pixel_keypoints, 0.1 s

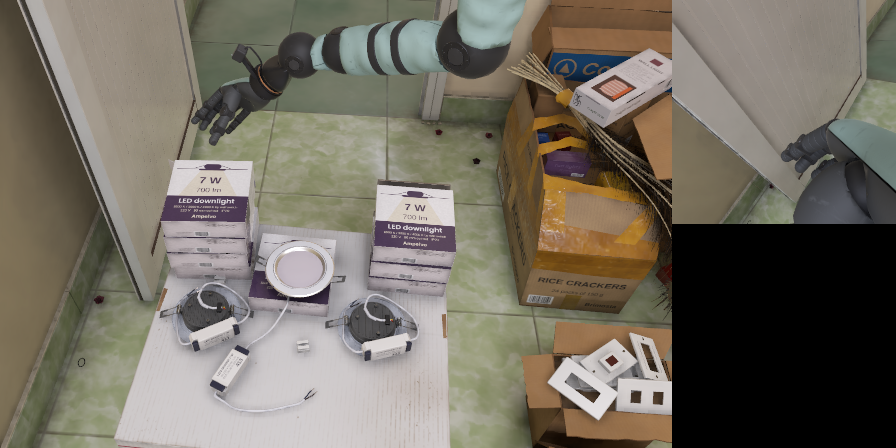R -240 -175 1146, -61 79 10, -39 -41 83, 96, tips 15 -13 123, 26 106 124, 5 106 125, -16 107 122, -40 102 103. Base. Camera 1426, 2 -64 -76

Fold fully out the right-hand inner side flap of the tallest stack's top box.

R436267483402359489389329489t500501501i500500500m500500500r500500500l500500500 B500500500
